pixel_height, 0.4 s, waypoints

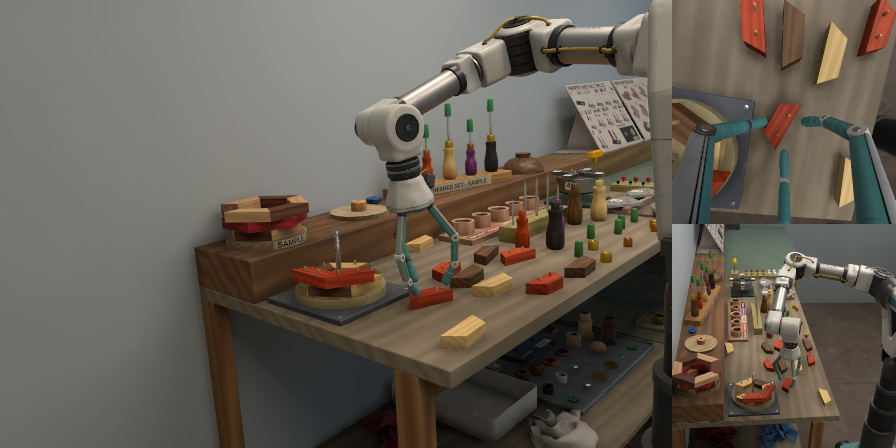R 139 356 1053, 14 99 6, 40 0 -91, 59, tips 0 -36 200, 31 19 200, -31 18 199. Base. Camera 403, -2 22 98, 100 7 0

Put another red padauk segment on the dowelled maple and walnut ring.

R424295018500500500501i500500500m500500500 B500500500
